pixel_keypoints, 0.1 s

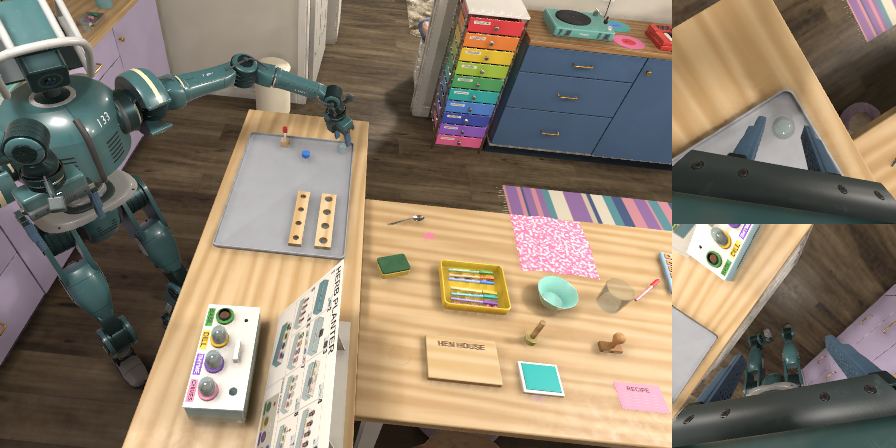R -527 6 916, -7 68 73, -66 51 -55, 110. L 25 -315 1712, 17 52 84, 66 57 -49, 50. Base. Camera 1084, 7 -69 -72

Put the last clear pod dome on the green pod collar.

R213436500 L500345508512385507500371507 B500500500
